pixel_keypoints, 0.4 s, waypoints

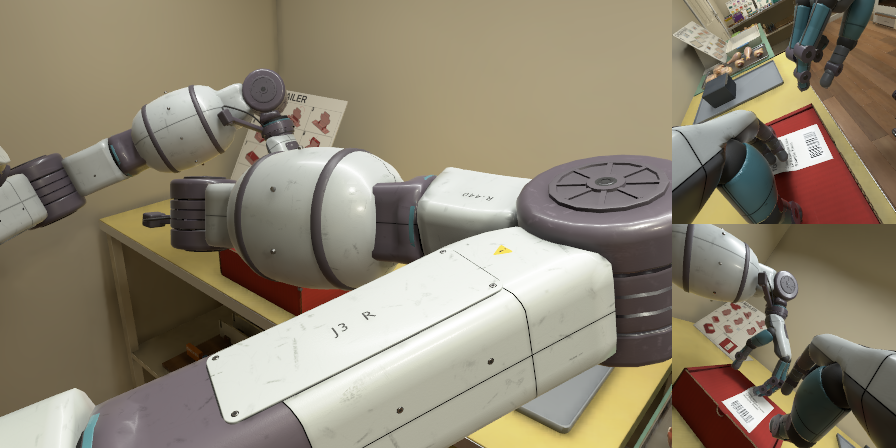R -93 13 901, 22 56 80, 30 -82 49, 18, tips 21 31 153, 23 85 155, 9 54 93. L -97 2 1066, -19 90 40, -79 -38 48, 67, tips 22 -17 153, 30 -99 154, 6 -109 157. Base. Camera 1377, 0 -92 -40

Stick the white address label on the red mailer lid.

R455424460462529447468482472t500481500i498518500m500500499 L454421509429494509458519510t500500500i500500501m500509498 B500500500
